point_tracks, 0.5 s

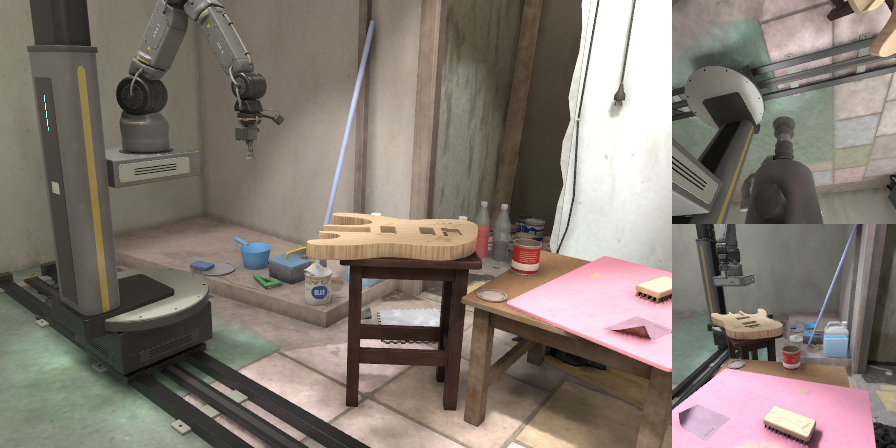R -240 -185 1532, -2 96 27, 75 19 -63, 40. Base. Camera 962, 2 -96 -27
0: (248.8, 114.3, 1.499)
1: (242.9, 156.3, 1.551)
2: (256.9, 158.8, 1.513)
base: (0.000, 0.000, 0.000)

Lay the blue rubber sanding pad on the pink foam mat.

0: (248.8, 114.3, 1.499)
1: (243.0, 156.3, 1.551)
2: (256.9, 158.8, 1.513)
base: (0.000, 0.126, 0.000)
